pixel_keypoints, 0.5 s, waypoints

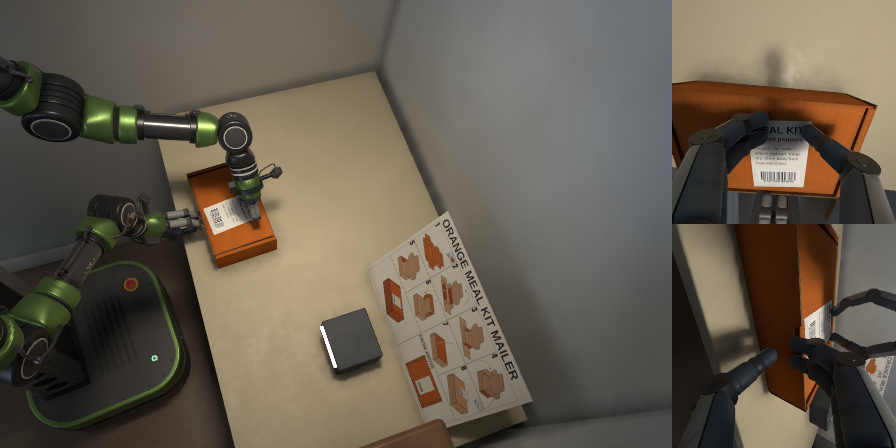R -350 5 1342, 72 -3 70, 60 -49 -63, 13, tips 0 -16 145, 12 14 146, -12 14 146. L -212 -47 1347, -9 39 92, 36 87 -33, 36, tips 0 28 146, 12 -25 147, -12 -25 146. Base. Camera 2106, 10 -39 -91

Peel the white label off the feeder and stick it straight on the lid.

R314506508356509509364498506t500501500i500501500m500501501 L397444497403487499397463496t500500501i500500500m500500500 B500500500
